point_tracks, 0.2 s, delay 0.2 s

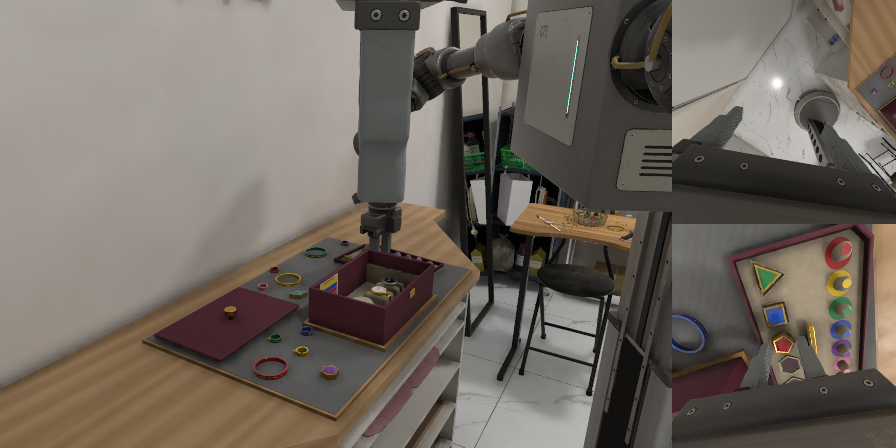R 106 82 1337, -2 95 32, 61 -25 76, 37. L 23 -42 307, -2 95 32, 4 -32 95, 110. Base. Camera 552, 2 -95 -32
0: (380.9, 209.7, 1.299)
1: (372.2, 260.7, 1.316)
2: (385.1, 253.8, 1.359)
10: (386.4, -98.2, 0.268)
11: (373.2, 128.7, 0.368)
12: (381.0, 176.6, 0.245)
base: (0.000, 0.000, 0.000)

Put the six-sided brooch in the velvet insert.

0: (381.2, 180.1, 1.260)
1: (372.2, 233.0, 1.277)
2: (385.6, 226.8, 1.320)
10: (386.9, -98.3, 0.267)
11: (373.5, 128.8, 0.368)
12: (381.5, 176.8, 0.245)
